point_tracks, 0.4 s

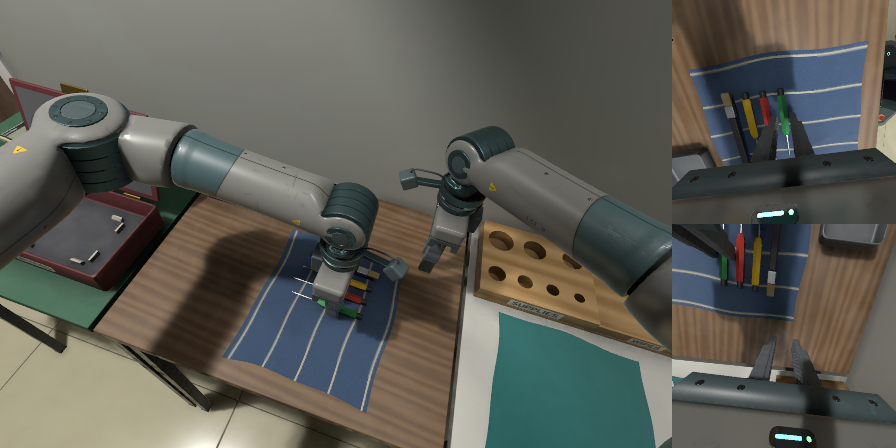R 179 67 685, -7 62 79, 34 -73 60, 29. L -2 149 664, -7 62 78, -33 73 -60, 21. Base. Camera 639, 7 -61 -79
0: (446.5, 218.7, 0.591)
1: (424.7, 267.2, 0.670)
2: (429.2, 247.5, 0.700)
10: (338.8, 269.4, 0.570)
11: (330.1, 311.6, 0.652)
12: (337.4, 292.8, 0.677)
base: (0.000, 0.000, 0.000)

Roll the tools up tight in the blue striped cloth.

0: (445.9, 218.6, 0.591)
1: (424.2, 267.2, 0.670)
2: (428.8, 247.5, 0.700)
10: (319.5, 211.9, 0.575)
11: (312.3, 262.8, 0.655)
12: (322.0, 242.0, 0.685)
